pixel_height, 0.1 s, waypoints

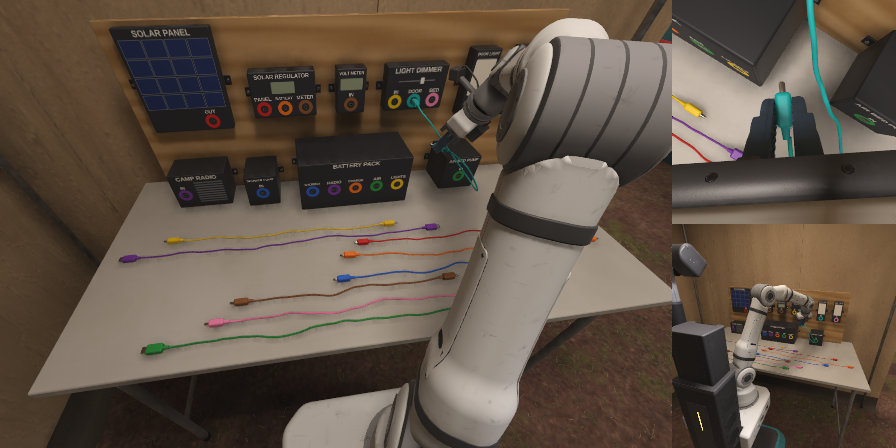R 261 355 650, -27 86 43, 72 -11 69, 13. Base. Head -8 44. Camera 550, 0 70 72, 100 0 0

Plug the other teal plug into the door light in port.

R469125220502547496487 B500500500 E499500
